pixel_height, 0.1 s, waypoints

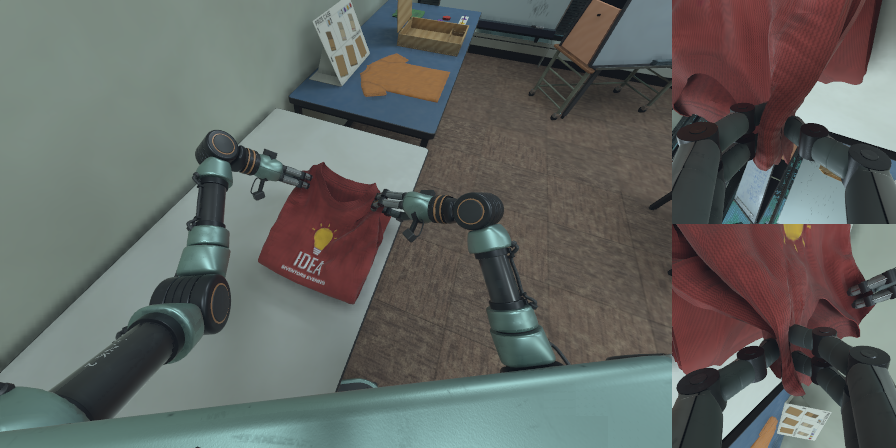R 112 523 425, -66 56 50, -62 -78 6, 4, tips 0 -11 145, 12 11 146, -12 10 146. L -88 523 521, 71 64 28, -62 39 68, 1, tips 0 7 142, 12 -11 146, -12 -11 146. Base. Head -6 54. Camera 710, 0 81 58, 100 0 0

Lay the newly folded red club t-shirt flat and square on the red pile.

R380206179501500500496t500512495i500491496m500490496 L305179179502500498499t500478487i500521490m500521490 B500500500 E496501
